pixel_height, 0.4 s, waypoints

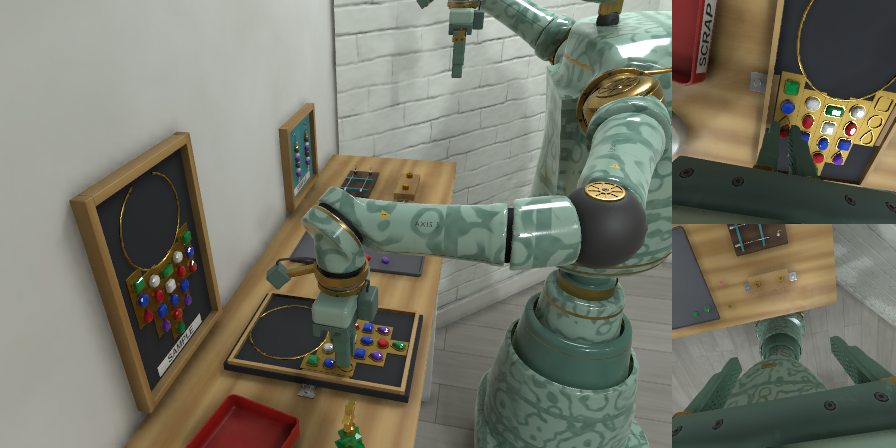R 260 257 1151, 0 100 0, 25 0 97, 110. L -6 513 539, 1 100 -1, 30 0 95, 12. Base. Camera 558, -2 49 87, 100 4 0

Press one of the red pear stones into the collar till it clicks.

R457065301 L344354042500465500495 B500499500
